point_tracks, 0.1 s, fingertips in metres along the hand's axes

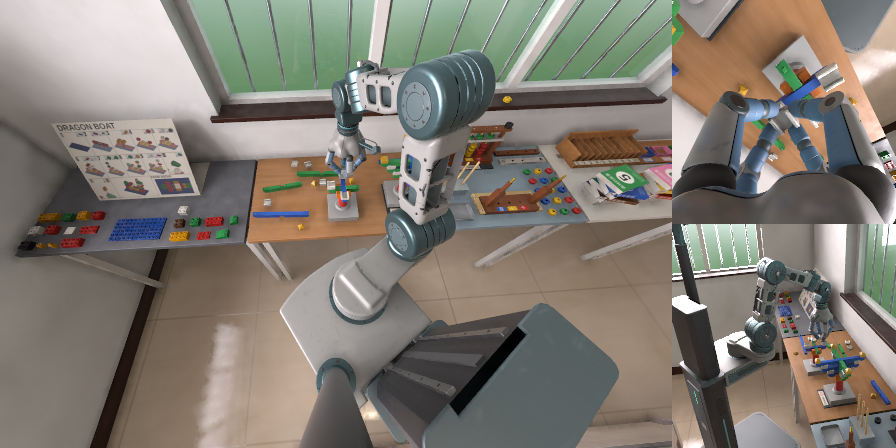R 32 -191 772, -1 47 88, -98 16 -9, 24, tips 0 -22 156, 22 0 156, 0 21 156, -21 0 157. Base. Head -36 61. Camera 1529, 0 -48 -88
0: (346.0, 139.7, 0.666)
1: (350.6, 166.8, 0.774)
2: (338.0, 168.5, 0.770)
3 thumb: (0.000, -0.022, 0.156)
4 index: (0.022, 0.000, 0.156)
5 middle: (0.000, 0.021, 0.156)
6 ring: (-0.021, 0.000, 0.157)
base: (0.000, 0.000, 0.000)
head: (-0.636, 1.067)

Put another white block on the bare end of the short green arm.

0: (356.8, 147.9, 0.667)
1: (358.1, 174.3, 0.773)
2: (349.8, 175.5, 0.771)
3 thumb: (0.000, -0.016, 0.154)
4 index: (0.011, 0.000, 0.151)
5 middle: (0.000, 0.011, 0.151)
6 ring: (-0.011, 0.000, 0.152)
